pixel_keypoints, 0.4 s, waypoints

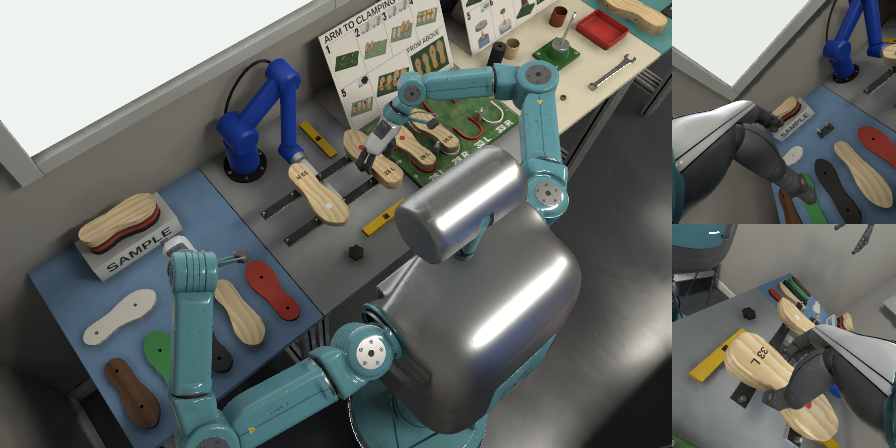R 107 -158 1480, -1 49 87, -77 55 -31, 49, tips 15 13 124, 21 76 126, 4 78 126. L -278 92 1108, 0 48 88, 64 67 -37, 96, tips 15 12 123, 21 -106 124, 4 -106 125. Base. Camera 1345, 0 -48 -88

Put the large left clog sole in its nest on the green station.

R543361494547398493533413497t502528494i499481496m500489497 L342527500 B500500500
